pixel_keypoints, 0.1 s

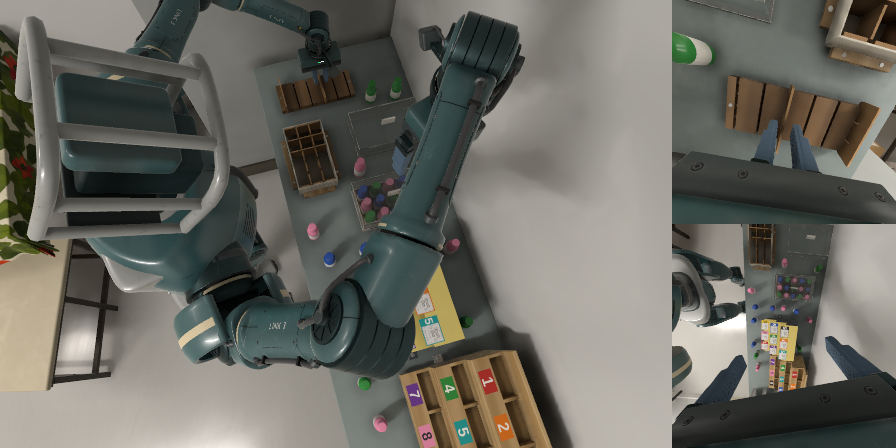R 142 -115 630, 0 28 96, 84 -52 16, 110. L -45 -431 1275, 1 28 96, -97 25 -6, 19. Base. Camera 1973, 0 -28 -96

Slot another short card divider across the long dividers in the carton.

L482248515478289514490285514 B500500500
